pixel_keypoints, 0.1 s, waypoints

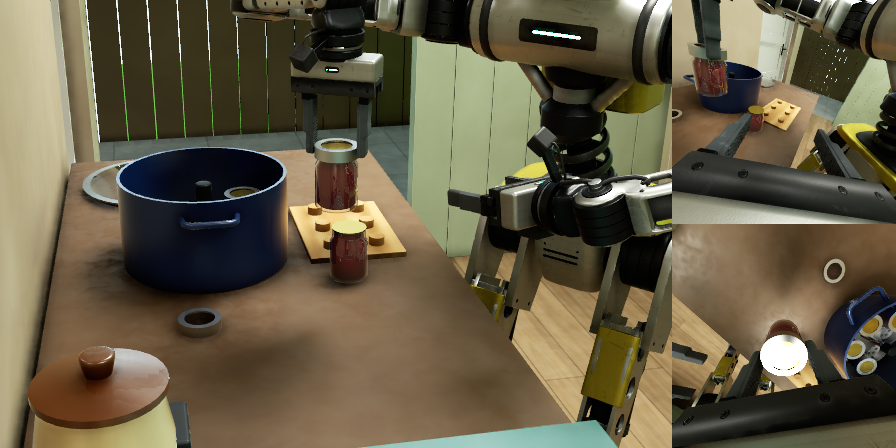R 1 -104 1273, -1 92 38, -96 -11 26, 58. L 198 -44 1277, -52 -16 84, 85 -20 49, 88. Base. Camera 637, 0 -92 -38

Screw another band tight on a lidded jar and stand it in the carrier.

R500246502526380510473380494 L706468498673440498610462498 B500500500
